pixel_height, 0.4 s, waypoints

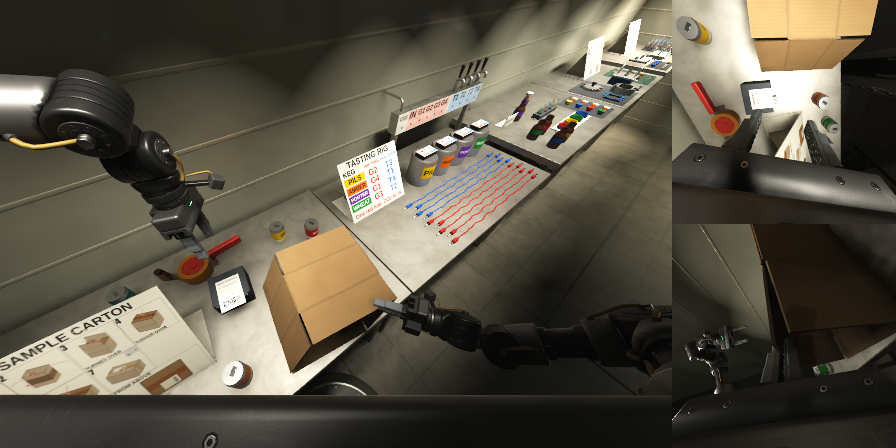R 115 608 225, -93 9 34, 5 99 -12, 3. L -295 414 293, 9 99 -10, 21 -12 -97, 59. Base. Head 0 50. Camera 786, 0 77 64, 100 0 0

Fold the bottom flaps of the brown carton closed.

R379295206488500493497 L204241372 E499500
